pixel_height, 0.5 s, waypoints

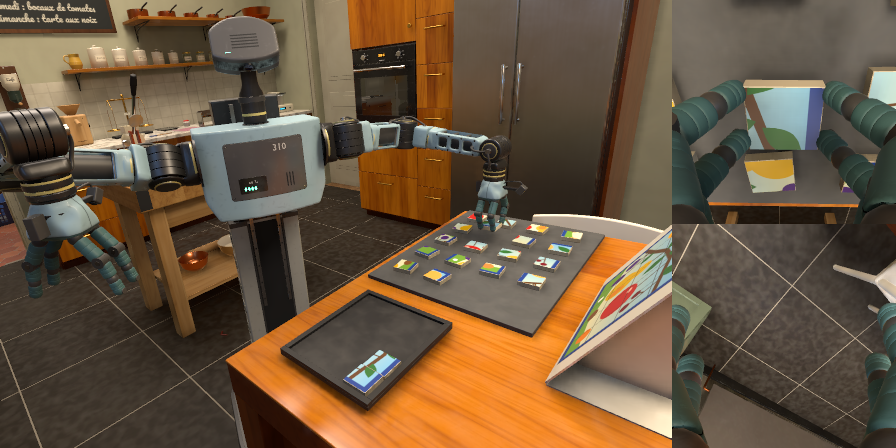R -407 265 526, 0 100 0, 100 0 -7, 112, tips 19 -66 131, 19 66 131, -19 66 131, -19 -66 131. L 424 462 1097, 0 100 0, -69 0 -73, 45, tips 19 31 130, 19 -31 131, -19 -30 131, -19 30 131. Base. Camera 526, -3 36 93, 100 9 0

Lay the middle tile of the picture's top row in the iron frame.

R083281261500500500500i500500500m500500500r500500500 L467243072500445501485t500493498i500513497m500513497r500487497 B500500500
